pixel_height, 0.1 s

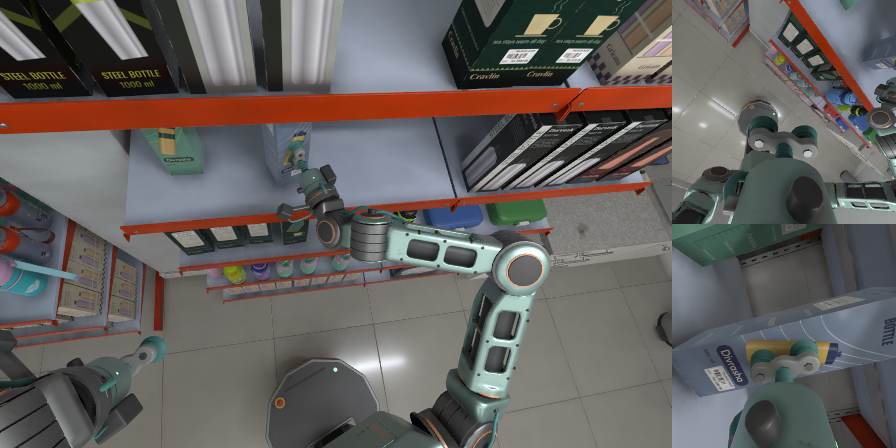R -9 613 389, -48 -1 88, 1 -100 0, 0. L -188 477 -12, 4 96 29, 80 -20 57, 40. Camera 760, 12 93 35, 99 -13 0

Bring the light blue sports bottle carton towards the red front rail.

R288161149500517499500 L135360283
